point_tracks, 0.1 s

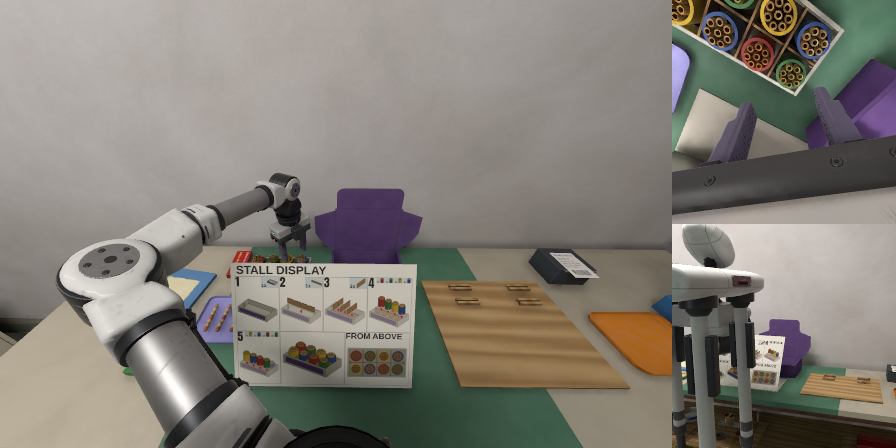R -131 87 705, 0 81 58, 70 -42 58, 59. Base. Camera 1482, 0 -81 -58
0: (288.5, 219.4, 0.635)
1: (282.8, 257.2, 0.682)
2: (303.0, 244.8, 0.728)
base: (0.000, 0.000, 0.000)

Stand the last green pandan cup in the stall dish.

0: (282.7, 216.1, 0.611)
1: (271.4, 258.9, 0.647)
2: (303.4, 239.8, 0.716)
